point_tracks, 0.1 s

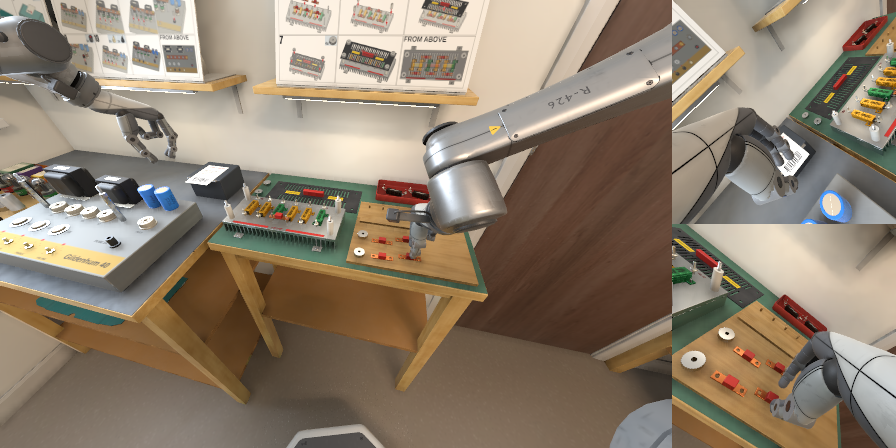R 176 53 510, 0 76 65, 21 -64 74, 8, tips 16 33 134, 16 68 136, 7 47 80, -11 43 71. L -433 -172 554, 0 76 65, -55 54 -63, 21, tips 15 -32 134, 26 -69 136, 7 -70 135, -11 -44 71. Base. Head -5 41. Camera 420, 0 -76 -65
0: (426.2, 203.2, 0.432)
1: (412.4, 250.7, 0.500)
2: (411.9, 241.8, 0.521)
3: (0.016, 0.033, 0.134)
4: (0.016, 0.068, 0.136)
5: (0.007, 0.047, 0.080)
6: (-0.011, 0.043, 0.071)
10: (130.7, 98.9, 0.475)
11: (150.7, 156.2, 0.541)
12: (168.2, 150.4, 0.567)
13: (0.015, -0.032, 0.134)
14: (0.026, -0.069, 0.136)
15: (0.007, -0.070, 0.135)
16: (-0.011, -0.044, 0.071)
base: (0.000, 0.000, 0.000)
head: (-0.082, 0.708)

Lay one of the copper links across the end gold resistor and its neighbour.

0: (424.0, 209.9, 0.442)
1: (410.7, 255.0, 0.511)
2: (410.3, 247.1, 0.530)
3: (0.016, 0.035, 0.134)
4: (0.017, 0.063, 0.136)
10: (130.8, 99.0, 0.476)
11: (150.6, 156.3, 0.541)
12: (168.2, 150.5, 0.567)
13: (0.016, -0.032, 0.134)
14: (0.026, -0.068, 0.136)
15: (0.006, -0.070, 0.135)
